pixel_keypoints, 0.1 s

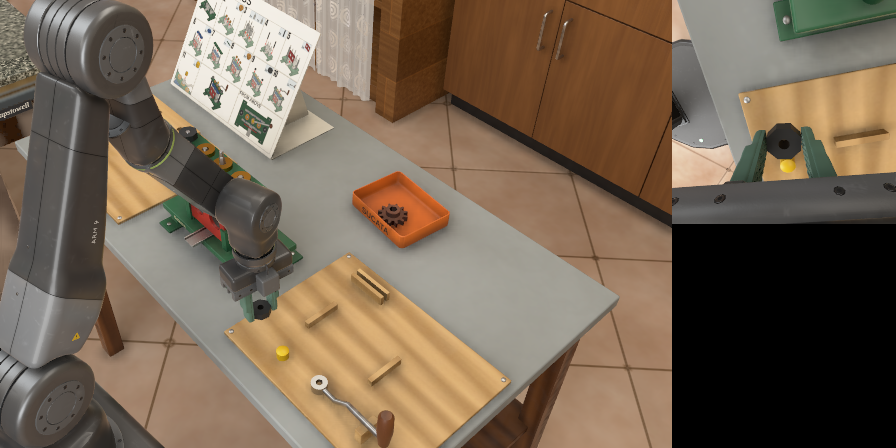R -128 142 1211, -1 73 68, 81 -40 44, 35. Base. Camera 994, 1 -73 -68

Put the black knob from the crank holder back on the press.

R418508475414598474431573478 B500500500
